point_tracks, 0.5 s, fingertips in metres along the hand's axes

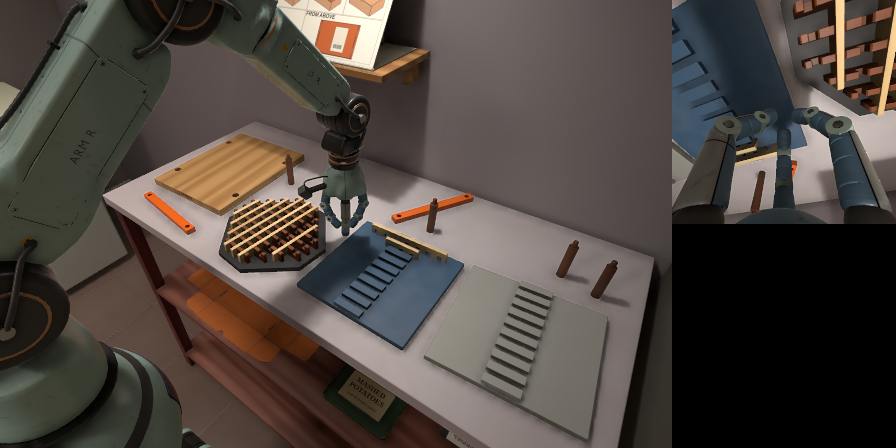R 20 1 848, 3 79 61, -3 -61 79, 19, tips 0 -17 147, 15 9 147, -15 9 146. Camera 1455, -3 -78 -63
0: (343.3, 175.5, 0.775)
1: (344.5, 229.2, 0.833)
2: (343.7, 218.3, 0.864)
3 thumb: (0.000, -0.017, 0.147)
4 index: (0.015, 0.009, 0.147)
5 middle: (-0.015, 0.009, 0.146)

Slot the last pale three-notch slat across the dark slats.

0: (396.1, 182.6, 0.759)
1: (387.7, 235.5, 0.821)
2: (395.2, 225.1, 0.847)
4 index: (0.016, 0.009, 0.147)
